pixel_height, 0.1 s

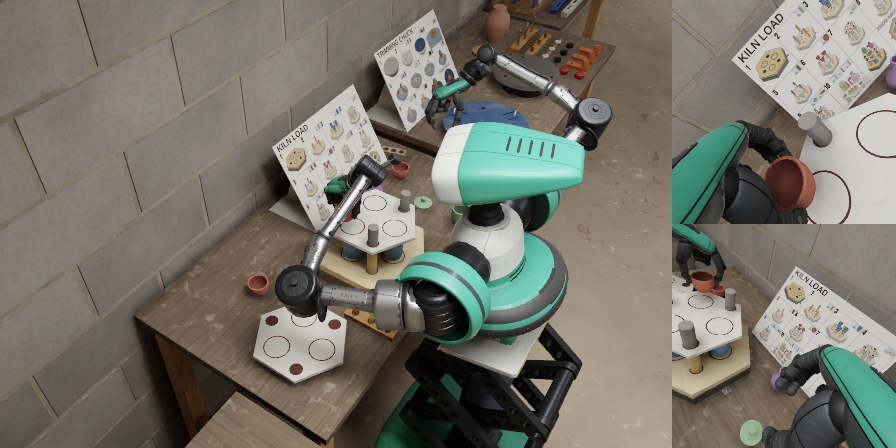R 305 1023 1509, -3 94 -34, -100 0 8, 42, tips 15 18 125, 23 75 126, 6 75 125, -10 40 66, -21 39 59. L 16 1097 1228, 0 100 0, 65 0 -76, 50, tips 15 -14 124, 24 -80 125, 6 -79 126, -10 -43 56, -22 -42 50. Base. Camera 1322, -1 68 73, 100 1 0

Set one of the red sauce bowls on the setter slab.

R443123299t500500500m500500500r500500499l500500500 L352211214499500499485t501486498i499508499m500508499r500500500l500500500 B500500500
